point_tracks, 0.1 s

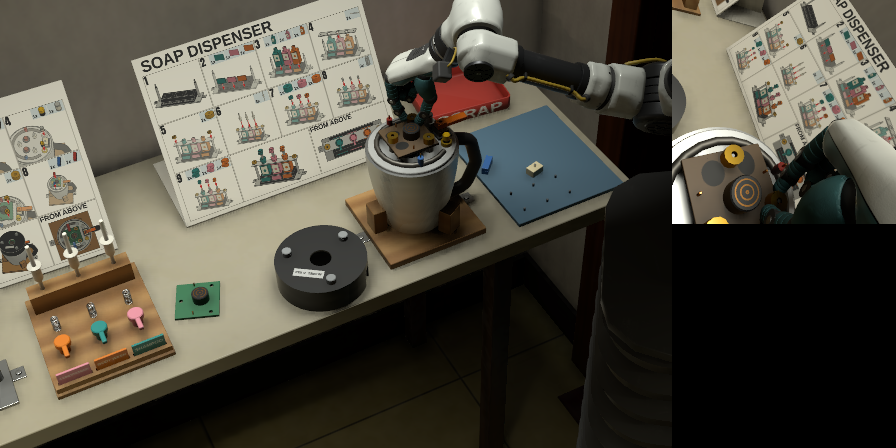R 121 -175 1810, 8 71 70, -92 -23 33, 4, tips 18 32 124, 16 58 126, 6 43 73, -10 40 64, -21 39 58. Base. Camera 2150, -7 -71 -70
0: (407.3, 54.0, 1.726)
1: (416.8, 115.9, 1.806)
2: (402.8, 113.0, 1.814)
3: (0.018, 0.032, 0.124)
4: (0.016, 0.058, 0.126)
5: (0.006, 0.043, 0.073)
6: (-0.010, 0.040, 0.064)
7: (-0.021, 0.039, 0.058)
base: (0.000, 0.000, 0.000)

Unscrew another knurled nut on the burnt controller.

0: (408.7, 53.8, 1.727)
1: (417.1, 113.9, 1.811)
2: (404.7, 115.0, 1.811)
3: (0.015, 0.043, 0.120)
4: (0.018, 0.045, 0.121)
5: (0.006, 0.043, 0.070)
6: (-0.010, 0.040, 0.061)
7: (-0.020, 0.039, 0.055)
